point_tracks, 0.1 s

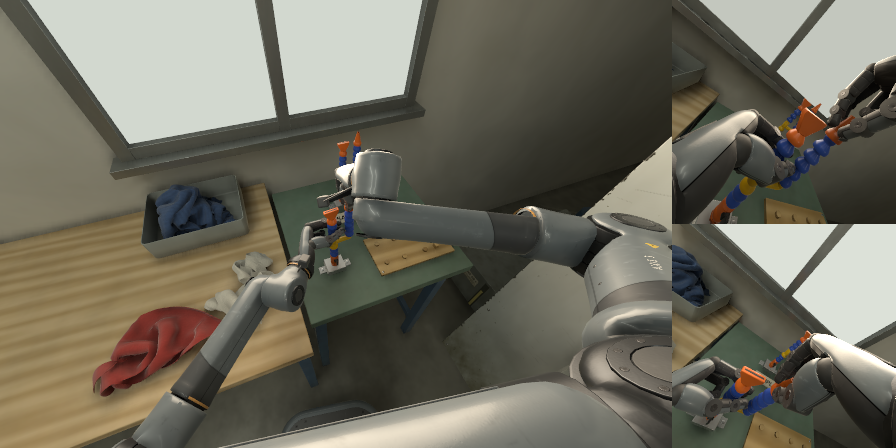R 27 -53 625, 3 54 84, -25 -81 53, 7, tips 17 34 123, 24 54 123, 6 60 125, -13 42 57. L 5 12 693, 85 -28 45, 50 67 -54, 4, tips 17 -37 124, 24 -58 125, 6 -57 124, -13 -40 64. Base. Head -10 51. Camera 1541, 0 -63 -78
0: (346.7, 164.3, 0.524)
1: (347.9, 205.1, 0.618)
2: (344.8, 196.6, 0.632)
3: (0.017, 0.034, 0.123)
4: (0.024, 0.054, 0.123)
5: (0.006, 0.060, 0.125)
6: (-0.013, 0.042, 0.057)
10: (295.3, 241.7, 0.640)
11: (339.2, 230.8, 0.687)
12: (334.6, 224.6, 0.700)
13: (0.017, -0.037, 0.124)
14: (0.024, -0.058, 0.125)
15: (0.006, -0.057, 0.124)
16: (-0.013, -0.040, 0.064)
base: (0.000, 0.000, 0.000)
head: (-0.175, 0.888)

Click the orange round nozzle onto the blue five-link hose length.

0: (346.8, 163.5, 0.523)
1: (347.5, 203.5, 0.619)
2: (345.2, 197.0, 0.629)
3: (0.017, 0.039, 0.122)
4: (0.024, 0.053, 0.124)
5: (0.006, 0.055, 0.123)
6: (-0.014, 0.043, 0.056)
10: (295.4, 241.7, 0.640)
11: (339.1, 230.5, 0.687)
12: (334.9, 224.8, 0.699)
13: (0.018, -0.038, 0.123)
14: (0.024, -0.056, 0.124)
15: (0.006, -0.056, 0.124)
head: (-0.178, 0.888)
